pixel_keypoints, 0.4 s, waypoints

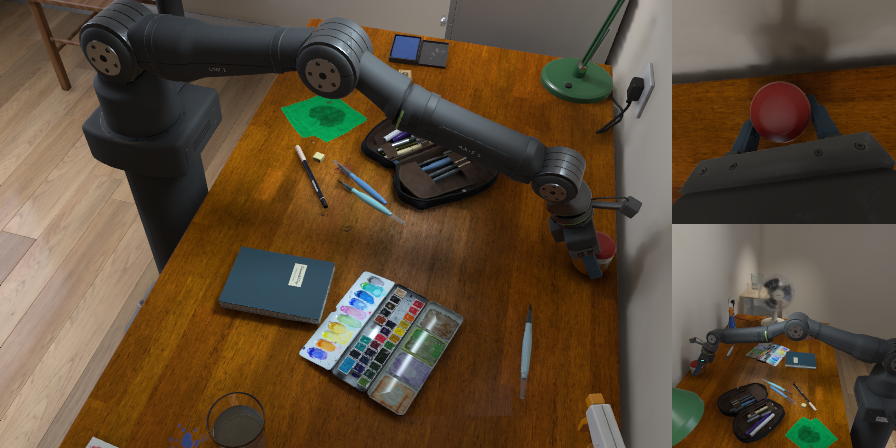R 463 59 1127, 49 62 62, -10 74 -66, 62. Camera 903, 1 -66 -75

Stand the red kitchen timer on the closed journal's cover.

R720459463734501464741550466
